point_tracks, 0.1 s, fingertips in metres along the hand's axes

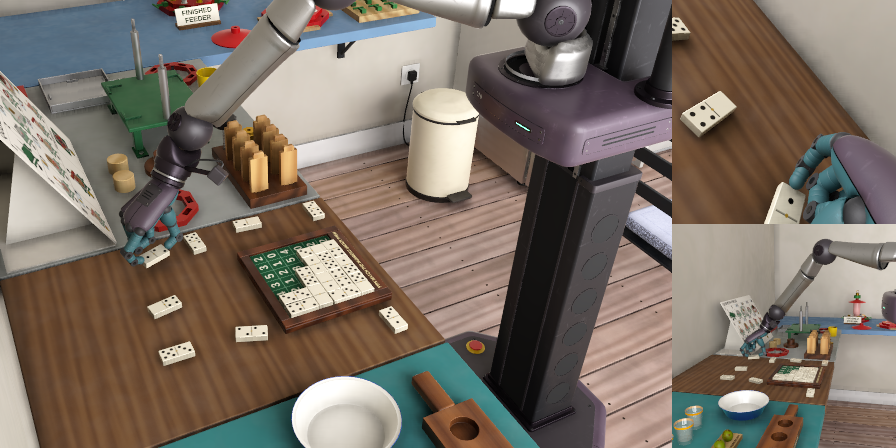R -319 58 1352, -3 81 58, -67 42 -62, 28, tips 17 17 107, 16 77 108, 6 44 67, -9 40 60, -21 41 54. Base. Camera 869, 3 -81 -58
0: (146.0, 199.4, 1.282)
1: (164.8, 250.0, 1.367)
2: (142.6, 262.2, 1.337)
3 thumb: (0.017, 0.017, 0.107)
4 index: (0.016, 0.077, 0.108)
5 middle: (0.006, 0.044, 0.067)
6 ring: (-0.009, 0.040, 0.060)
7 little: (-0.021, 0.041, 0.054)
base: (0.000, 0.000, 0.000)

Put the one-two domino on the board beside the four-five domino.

0: (159.8, 192.2, 1.266)
1: (175.8, 246.6, 1.345)
2: (158.1, 253.2, 1.328)
3 thumb: (0.016, 0.024, 0.105)
4 index: (0.017, 0.069, 0.106)
5 middle: (0.006, 0.044, 0.064)
6 ring: (-0.010, 0.041, 0.058)
7 little: (-0.021, 0.042, 0.052)
